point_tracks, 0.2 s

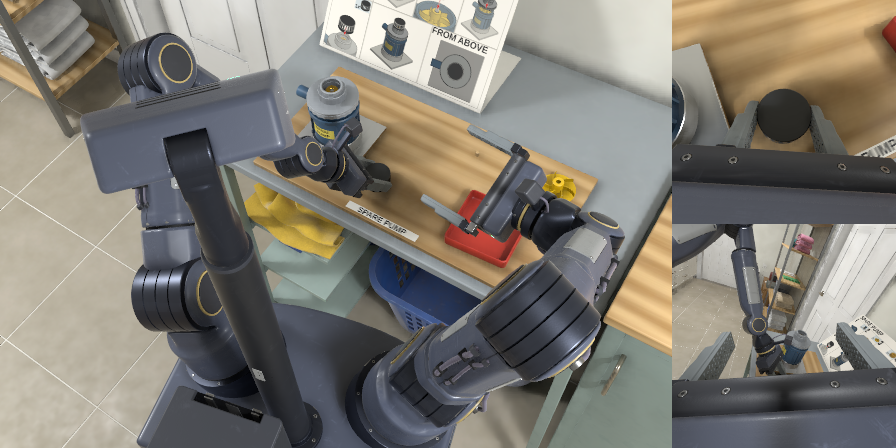R 170 -82 1103, -73 -49 48, 56 -83 0, 110. L 81 -96 1516, 66 10 74, 48 71 -52, 53. Camera 1244, -8 -55 -83
0: (522.5, 206.0, 1.045)
1: (427.4, 203.7, 1.103)
2: (477.3, 129.1, 1.103)
10: (335.8, 165.4, 1.427)
11: (385.0, 187.1, 1.497)
12: (366.5, 162.3, 1.535)

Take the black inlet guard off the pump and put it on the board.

0: (522.5, 206.0, 1.045)
1: (427.4, 203.7, 1.103)
2: (477.4, 129.1, 1.103)
10: (335.7, 165.5, 1.427)
11: (387.6, 190.9, 1.492)
12: (363.8, 159.1, 1.541)
